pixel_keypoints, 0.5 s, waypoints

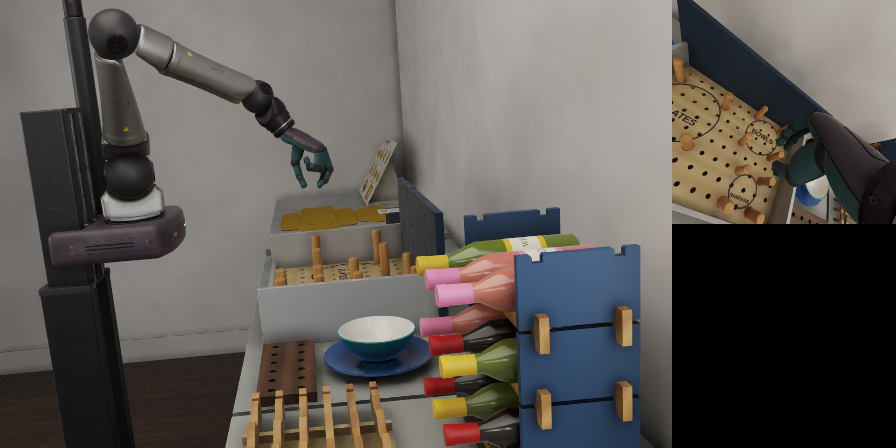R -58 -100 1698, 5 98 19, 100 -5 1, 22, tips 15 28 124, 24 65 125, 6 65 125, -10 40 66, -21 39 59. Base. Camera 556, -8 -98 -19

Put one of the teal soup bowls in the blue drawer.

R489356609470417614488425609t500500500i500500500m500499500r500500500l500500500 B500500500
